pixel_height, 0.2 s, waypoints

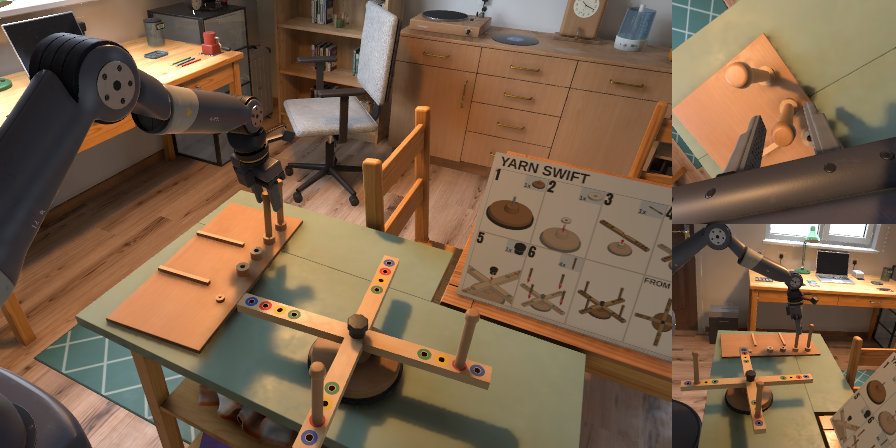R -136 560 892, 16 97 18, 76 0 -65, 42. Base. Camera 682, 1 57 82, 100 -2 0

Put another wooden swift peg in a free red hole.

R267202116
